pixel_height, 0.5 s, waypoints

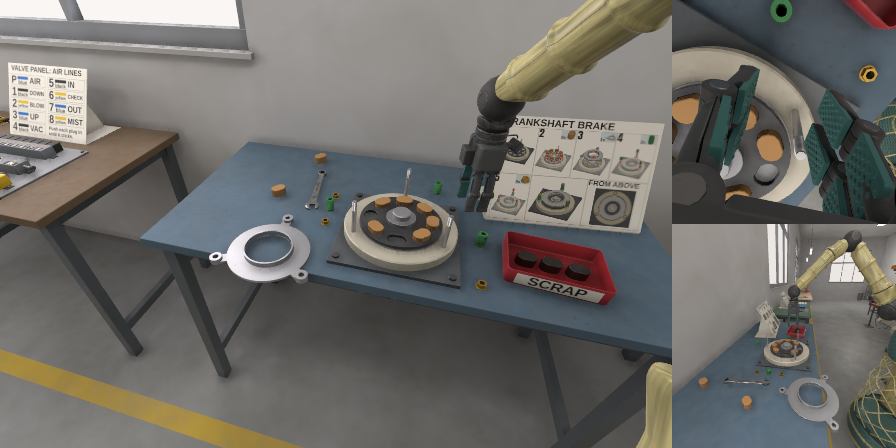R 323 440 651, 1 100 -1, -3 0 -100, 49. Base. Camera 608, 0 62 78, 100 0 0

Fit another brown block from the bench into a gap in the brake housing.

R388183168500472500500
